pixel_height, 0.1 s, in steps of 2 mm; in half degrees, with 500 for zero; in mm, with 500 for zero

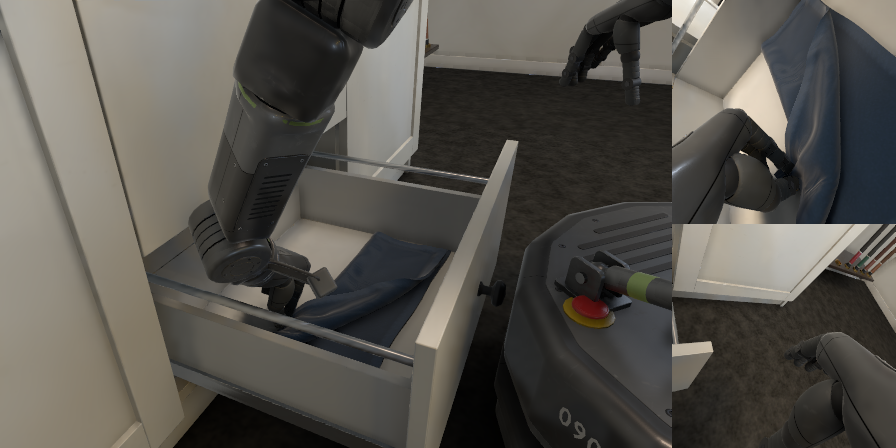R 377 179 695, 0 100 0, -34 0 94, 96, tips 15 -12 123, 21 106 124, 4 106 125, -13 107 122, -28 104 102. L -82 448 518, -13 99 8, -43 2 -90, 0, tips 14 -37 125, 16 -54 126, 6 -44 67, -9 -40 59, -21 -39 54. Camera 568, -1 50 87, 100 2 0

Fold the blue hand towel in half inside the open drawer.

R597086195 L286311068497499501500t502486495i503515494m500500497r499499498l500499498
